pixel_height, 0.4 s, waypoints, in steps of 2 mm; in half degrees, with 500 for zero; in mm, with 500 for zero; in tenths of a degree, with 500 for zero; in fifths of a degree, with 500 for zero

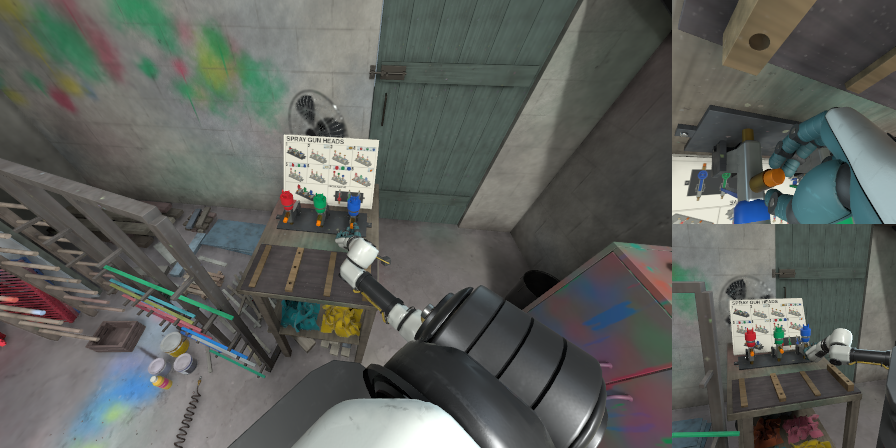R 64 643 610, 12 2 99, -49 87 4, 18, tips 14 31 124, 25 63 125, 7 64 126, -10 41 61, -22 40 56. Base. Head -40 45. Camera 1538, 0 71 70, 100 0 0

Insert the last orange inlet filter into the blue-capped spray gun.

R351232464500500500500t501499500i499500500m499499500r500499503l501499502 B500500500
